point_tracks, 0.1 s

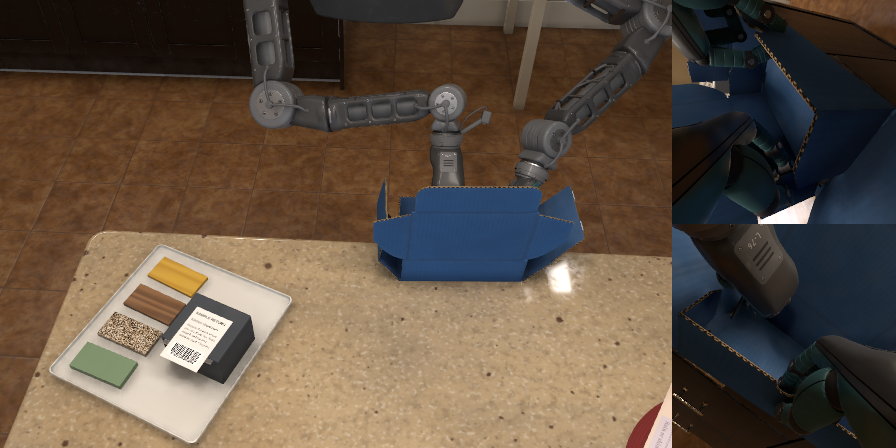R 234 -35 1529, 0 63 77, -1 77 -63, 0, tips 15 45 122, 23 58 124, 6 58 124, -10 43 56. L 352 49 1437, 24 97 1, 97 -24 -3, 0, tips 11 -38 124, 25 -51 124, 6 -49 124, -10 -43 56. Base. Camera 1150, -2 -68 -74
0: (454.6, 166.2, 1.436)
1: (446.9, 202.5, 1.535)
2: (447.8, 209.7, 1.523)
3: (0.015, 0.045, 0.122)
4: (0.023, 0.058, 0.124)
5: (0.006, 0.058, 0.124)
6: (-0.010, 0.043, 0.056)
10: (500.0, 188.3, 1.436)
11: (519.6, 246.6, 1.437)
12: (509.7, 249.0, 1.437)
13: (0.011, -0.038, 0.124)
14: (0.025, -0.051, 0.124)
15: (0.006, -0.049, 0.124)
16: (-0.010, -0.043, 0.056)
base: (0.000, 0.000, 0.000)

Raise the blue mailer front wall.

0: (454.2, 170.3, 1.440)
1: (446.1, 205.1, 1.541)
2: (446.8, 212.5, 1.528)
3: (0.018, 0.067, 0.111)
4: (0.022, 0.051, 0.121)
5: (0.005, 0.047, 0.119)
6: (-0.010, 0.042, 0.056)
10: (500.0, 190.4, 1.442)
11: (519.8, 248.4, 1.442)
12: (509.8, 250.9, 1.442)
13: (0.019, -0.077, 0.102)
14: (0.020, -0.039, 0.118)
15: (0.005, -0.033, 0.114)
